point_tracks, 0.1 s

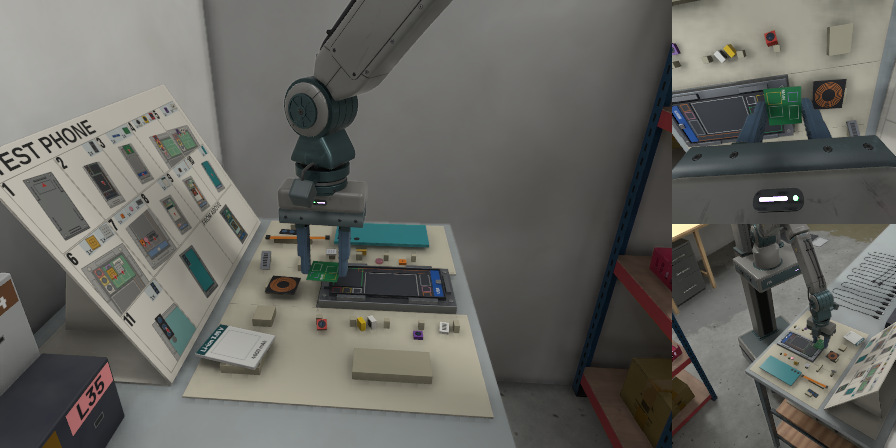R -16 58 650, 1 90 44, -99 -6 14, 42. Camera 390, -1 -90 -44
0: (321.9, 184.7, 0.597)
1: (345.2, 265.5, 0.645)
2: (301.9, 262.4, 0.654)

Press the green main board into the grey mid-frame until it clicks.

0: (343.8, 183.1, 0.621)
1: (363.5, 260.6, 0.671)
2: (323.8, 258.7, 0.677)
